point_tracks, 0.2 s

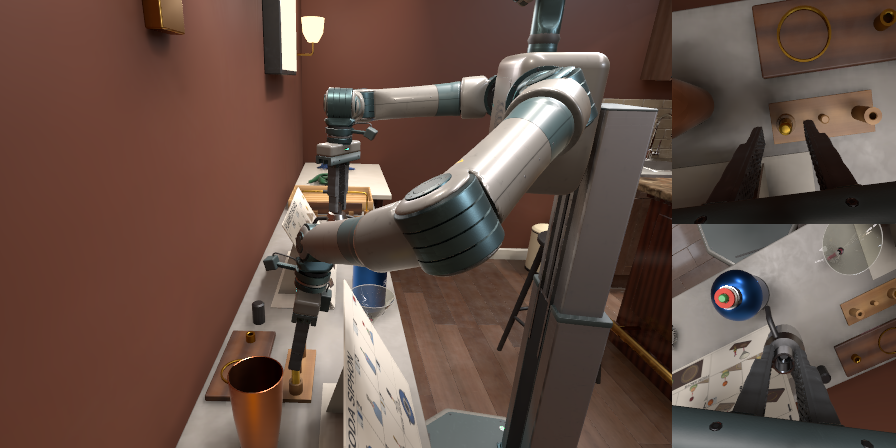R 4 -47 1070, -3 94 33, -59 25 -77, 24. L -83 274 855, -19 92 33, 1 -34 94, 48. Base. Camera 652, 2 -94 -34
0: (337.8, 159.6, 1.030)
1: (341.3, 203.4, 1.087)
2: (331.4, 207.1, 1.052)
10: (305.2, 304.7, 0.816)
11: (297.1, 343.9, 0.887)
12: (293.8, 364.6, 0.823)
base: (0.000, 0.000, 0.000)

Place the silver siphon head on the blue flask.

0: (344.7, 152.4, 1.032)
1: (343.9, 197.1, 1.082)
2: (342.7, 199.2, 1.063)
10: (305.3, 304.6, 0.816)
11: (297.1, 343.9, 0.887)
12: (293.8, 364.5, 0.823)
